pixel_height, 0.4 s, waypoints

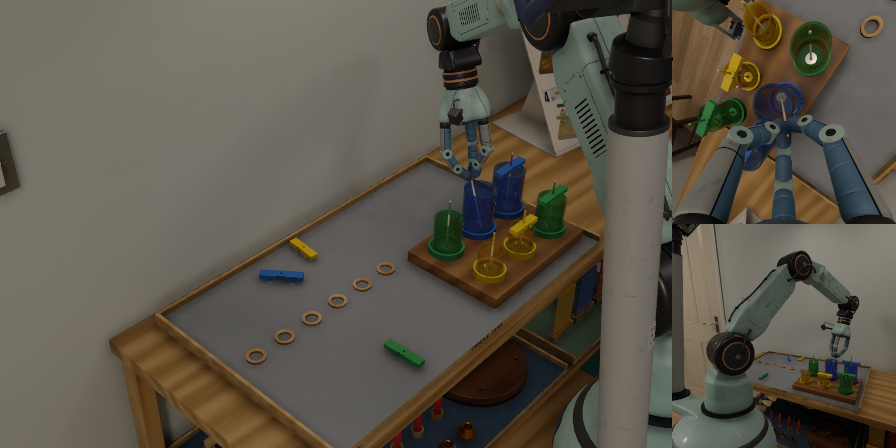R 235 806 1291, 16 93 -33, -67 34 66, 0, tips 0 -5 146, 9 6 146, -5 2 146. Base. Camera 948, 0 58 81, 100 1 0

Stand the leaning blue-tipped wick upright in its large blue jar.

R471168146500500500500t500503499i497498498m503499499 B500499500
